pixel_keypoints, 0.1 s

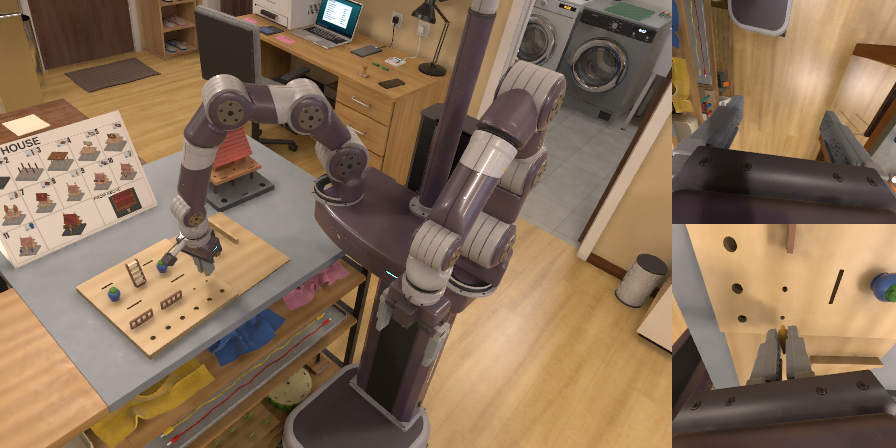R -335 112 1319, -2 65 76, -91 -33 26, 12. L 125 205 912, -12 77 62, 73 50 -48, 94. Base. Camera 1013, 11 -77 -63

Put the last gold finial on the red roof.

R360505495372551497366547494 L583601500594699500544642500 B500500500
